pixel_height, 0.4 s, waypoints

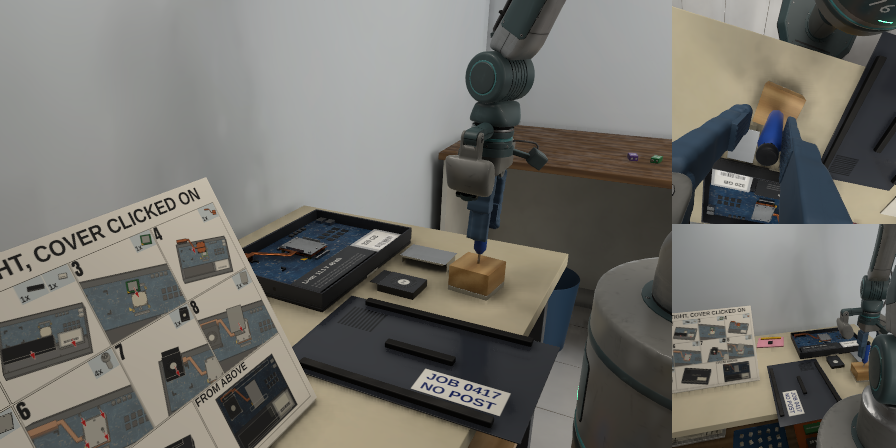R 228 366 933, -5 100 2, -52 0 -85, 40. Base. Camera 471, 0 35 94, 100 1 0

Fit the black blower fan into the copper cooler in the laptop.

R477219126500500500500 B500499500
